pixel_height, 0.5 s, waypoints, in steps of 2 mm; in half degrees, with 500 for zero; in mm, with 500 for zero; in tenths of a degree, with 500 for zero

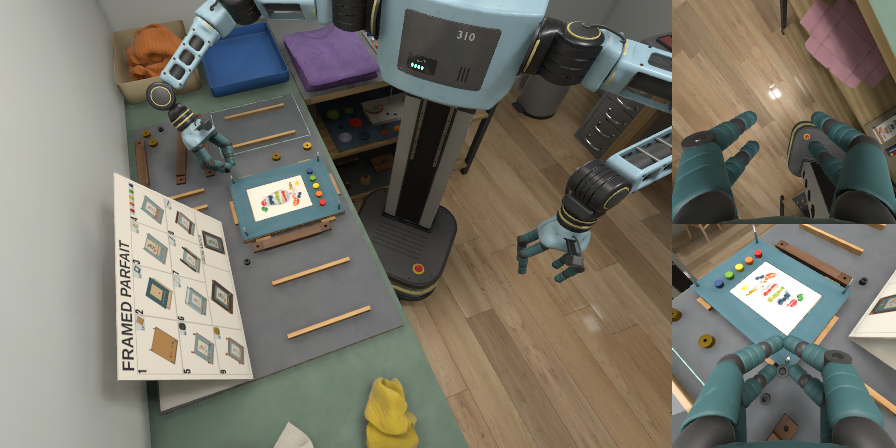R -301 760 681, 58 74 -33, -50 1 -87, 0, tips 19 -7 130, 19 6 130, -19 12 131, -19 -16 131. L 425 707 349, -5 98 -19, -97 0 26, 56, tips 19 36 131, 19 -36 131, -19 -36 131, -19 36 131. Base. Camera 1636, 0 84 54, 100 1 0

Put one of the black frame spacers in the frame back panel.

R224165438499500500500t500501499i500497498m500495498r500506498 L540264465500500500501t500501500i500500500m500500500r500500499
